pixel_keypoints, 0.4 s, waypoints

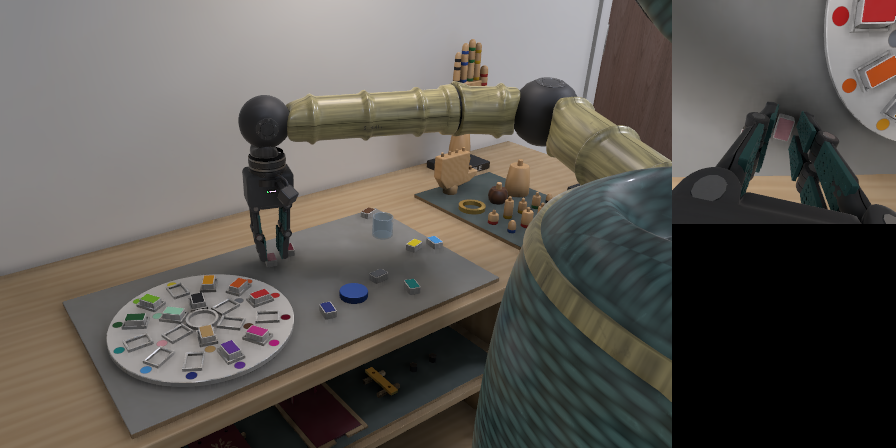R -117 38 1119, 0 90 44, -96 13 -26, 25. Camera 578, 0 -90 -44

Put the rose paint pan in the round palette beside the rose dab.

R431450507446538506422543506
